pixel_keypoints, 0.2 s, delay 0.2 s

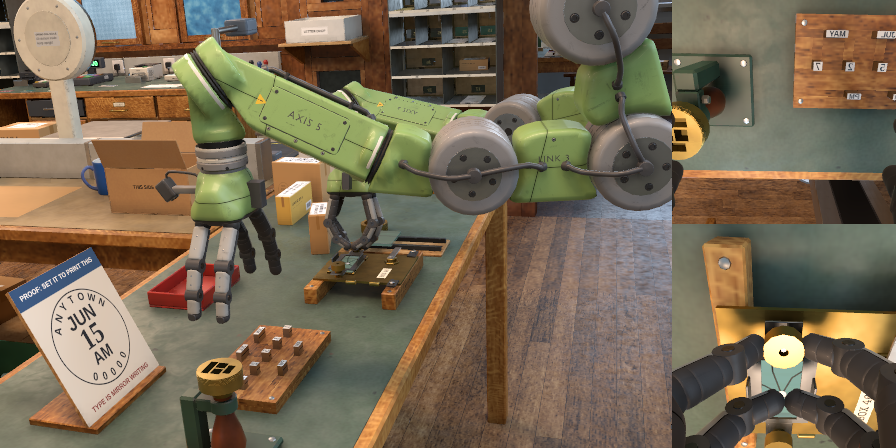R 33 37 1435, 1 100 9, 96 1 -27, 19, tips 19 -17 147, 18 18 146, -18 8 143, -18 -8 143. L -121 76 947, 7 95 30, 33 -31 89, 126, tips 18 74 147, 18 -74 147, -18 -74 147, -18 74 147. Base. Camera 535, -7 -95 -30

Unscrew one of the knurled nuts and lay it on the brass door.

R511433498519529493529523510t500510497i500486495m500497499r500503499 L390451500426559500373627500 B500500500
